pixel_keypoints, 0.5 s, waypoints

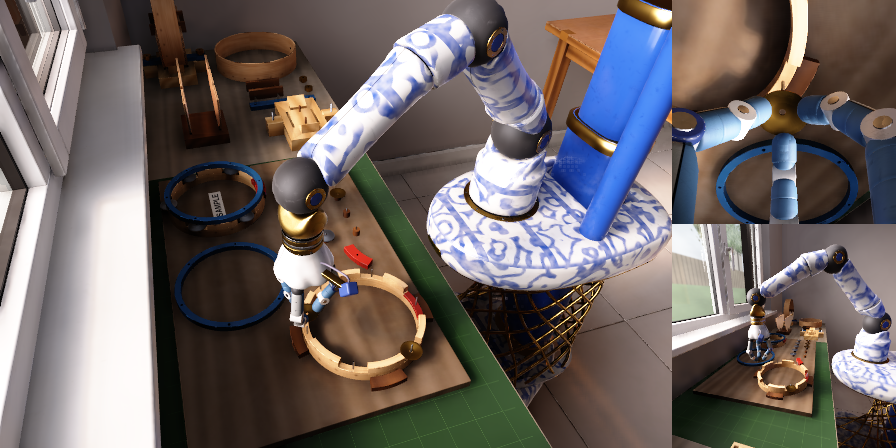R -49 138 816, -1 75 66, -95 20 -24, 22, tips 0 -18 146, 17 9 145, -16 10 145. Base. Camera 758, 1 -75 -67

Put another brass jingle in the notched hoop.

R469560515481631513460639514t500501500i498499499m501499499 B500500500
